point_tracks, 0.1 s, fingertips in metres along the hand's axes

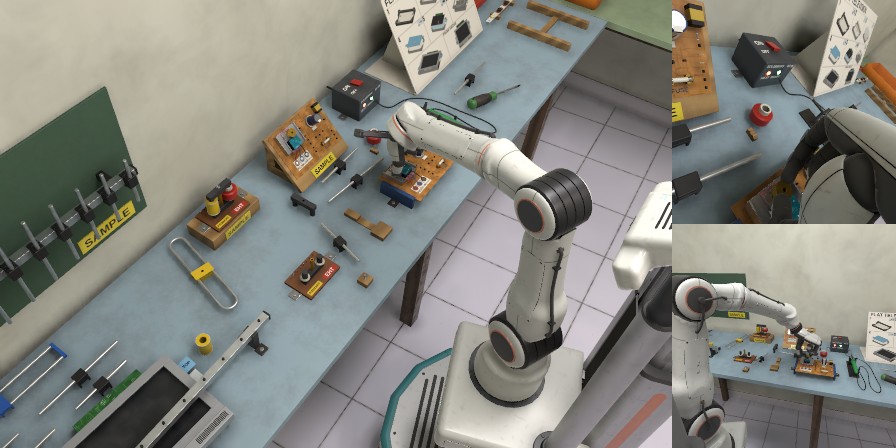R 160 -155 1664, -1 63 77, 16 -76 63, 5, tips 24 48 154, 26 85 157, 9 64 89, -14 60 80, -31 59 72. Base. Camera 1257, 1 -63 -78
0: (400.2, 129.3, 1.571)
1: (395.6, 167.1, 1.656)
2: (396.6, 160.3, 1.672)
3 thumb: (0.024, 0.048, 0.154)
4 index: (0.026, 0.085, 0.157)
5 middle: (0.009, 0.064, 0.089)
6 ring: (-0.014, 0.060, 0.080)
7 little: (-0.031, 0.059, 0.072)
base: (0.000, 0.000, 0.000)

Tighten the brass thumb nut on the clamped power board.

0: (400.4, 129.8, 1.571)
1: (395.0, 166.7, 1.658)
2: (397.9, 161.7, 1.670)
3 thumb: (0.028, 0.075, 0.140)
4 index: (0.031, 0.058, 0.139)
5 middle: (0.009, 0.064, 0.090)
7 little: (-0.030, 0.059, 0.073)
